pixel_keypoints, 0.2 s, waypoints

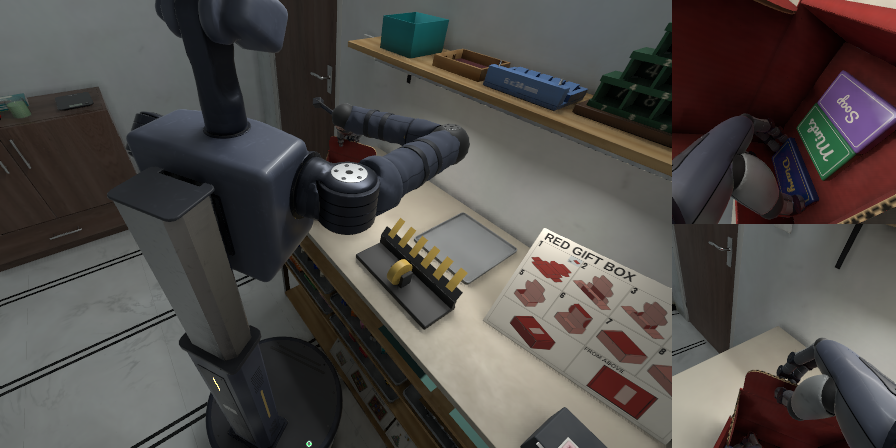R 19 -283 1135, -25 49 83, 53 -65 54, 0, tips 15 46 122, 24 58 124, 6 58 124, -10 43 56, -22 41 51. L -30 -79 1256, -38 54 75, -50 57 -66, 67, tips 12 -7 125, 24 -91 126, 6 -87 125, -10 -40 60, -21 -40 54. Base. Camera 807, 2 -74 -67

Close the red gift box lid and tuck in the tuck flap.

R514340502503381502506376502t502525486i497486494m500486493r500500500l501499501 L502441500482482492498459507t503518499i500490500m501487500r500501504l500500505 B500500500
